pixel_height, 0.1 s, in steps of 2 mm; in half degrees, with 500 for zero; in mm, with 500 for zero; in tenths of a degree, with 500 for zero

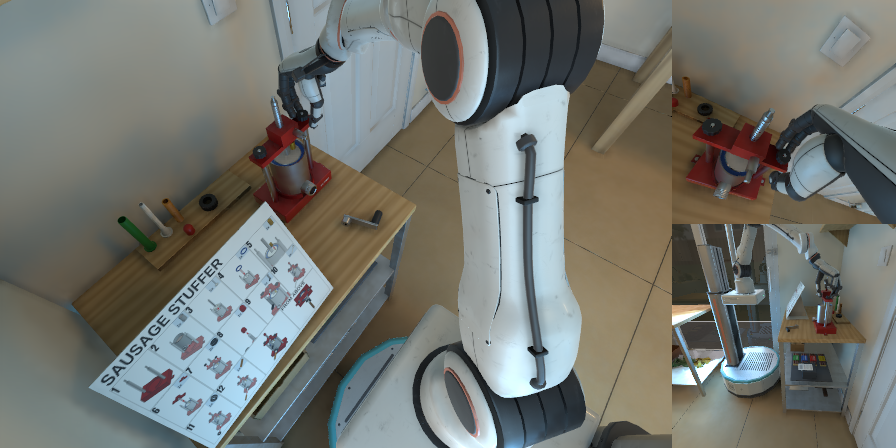R -108 605 675, -4 100 -6, -68 2 73, 45, tips 21 36 177, 34 99 178, 8 105 180, -14 58 93, -30 55 85. Base. Camera 1614, -4 86 52, 100 5 0

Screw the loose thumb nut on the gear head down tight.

R313106505499499500492t500501500i499496500m501490498r500500500l500500500 B500500501
